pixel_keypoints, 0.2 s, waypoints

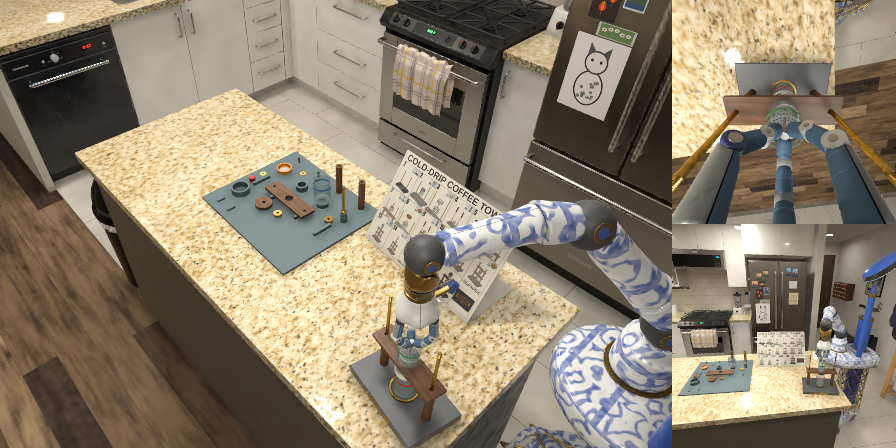R 160 242 1120, 1 74 67, 2 67 -74, 7, tips 0 -10 146, 11 6 146, -11 6 146. Base. Camera 1163, 0 -73 -68

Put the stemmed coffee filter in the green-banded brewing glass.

R580617502574666500574677504t500506497i492495495m509496496 B500500500
